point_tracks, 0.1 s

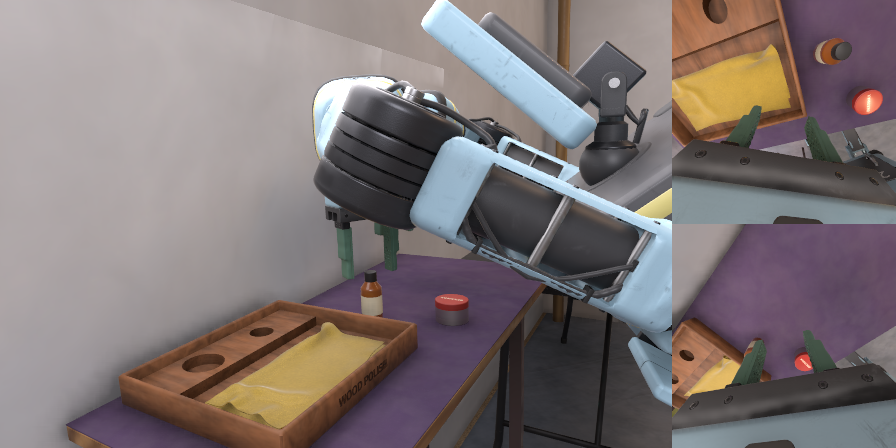R 108 4 938, 5 98 18, 89 -12 43, 53. L 49 61 740, 6 98 17, 89 -13 43, 62. Base. Camera 327, -6 -98 -18
0: (391.3, 160.2, 0.917)
1: (376.3, 227.7, 0.922)
2: (409.4, 222.8, 0.954)
10: (364.7, 183.1, 0.719)
11: (392.3, 260.3, 0.757)
12: (344.1, 269.6, 0.722)
base: (0.000, 0.000, 0.000)

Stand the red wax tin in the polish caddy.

0: (408.0, 157.9, 0.955)
1: (394.8, 223.5, 0.953)
2: (424.2, 217.3, 1.000)
10: (396.2, 180.8, 0.752)
11: (419.8, 253.5, 0.800)
12: (377.4, 265.1, 0.746)
